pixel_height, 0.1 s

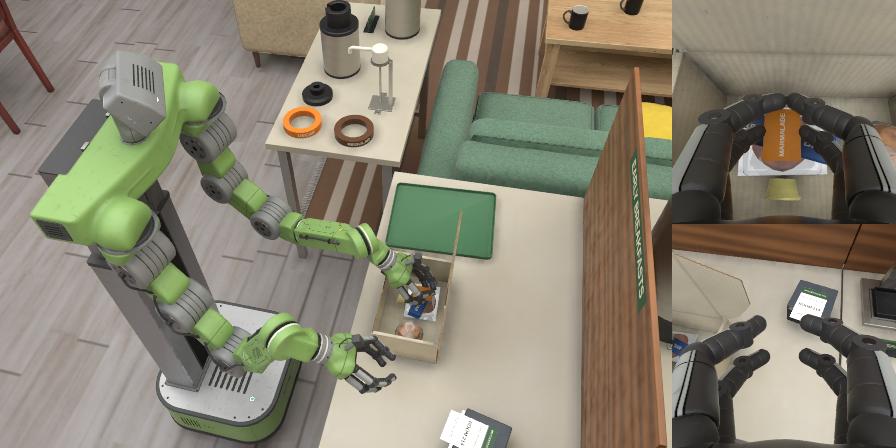R 23 1215 568, 81 58 -4, -4 0 -100, 30, tips 18 -23 147, 18 22 146, -18 22 146, -18 -23 146. L 153 1400 881, 68 71 -18, -26 1 -97, 0, tips 19 9 143, 18 -6 142, -18 -25 147, -18 22 147. Base. Camera 1477, -5 78 63, 100 7 0

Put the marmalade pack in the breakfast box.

R384369262500500500501t500500500i500500500m500500500r500500500 L427290073500500500532t500520503i500477504m500496499r500506499 B500500500
